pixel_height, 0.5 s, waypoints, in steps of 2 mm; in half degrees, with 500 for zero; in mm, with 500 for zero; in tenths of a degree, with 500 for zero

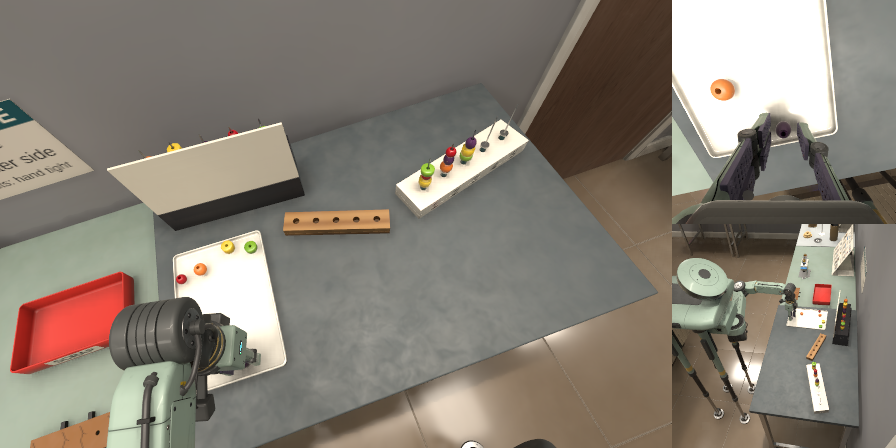R -220 592 68, 0 100 0, 100 0 5, 34. Base. Camera 1486, -8 88 48, 100 10 0

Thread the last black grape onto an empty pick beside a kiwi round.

R241359443500500500500 B500500500
